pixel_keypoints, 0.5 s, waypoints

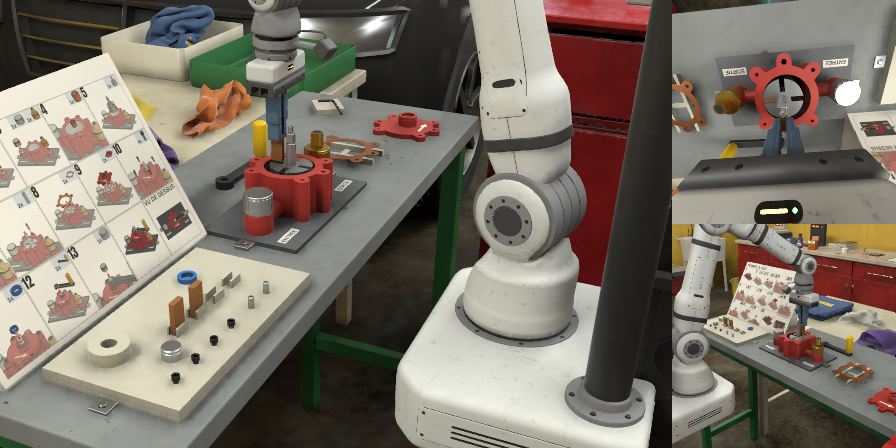R -93 -147 1318, -2 90 44, -39 40 -83, 7. Camera 558, 1 -90 -44

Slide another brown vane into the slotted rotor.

R440263505443370502438376507
